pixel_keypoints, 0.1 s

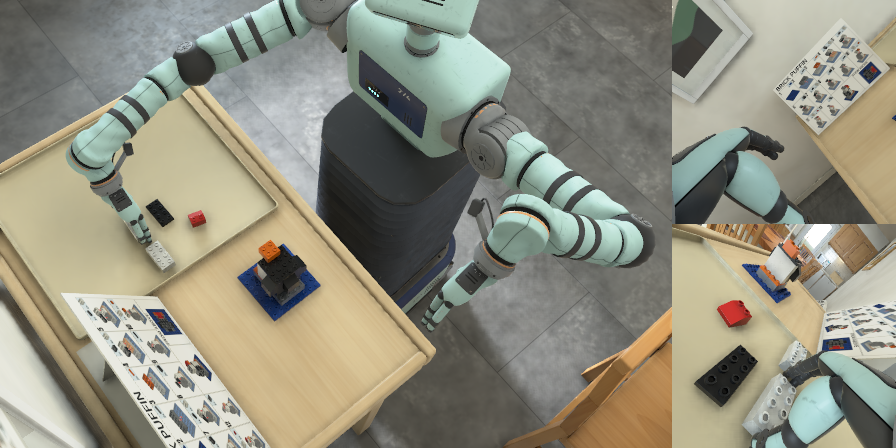R -435 1 1590, -7 45 89, 61 73 -32, 65, tips 13 4 104, 18 86 105, 3 77 105. L 182 129 1189, -7 44 89, 72 -60 35, 81, tips 13 10 103, 18 -89 104, 3 -90 105. Base. Camera 2324, 7 -45 -89

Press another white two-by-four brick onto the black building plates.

R290460500292483498307516502t501518499i500490502m500493499 L627575500 B500500500
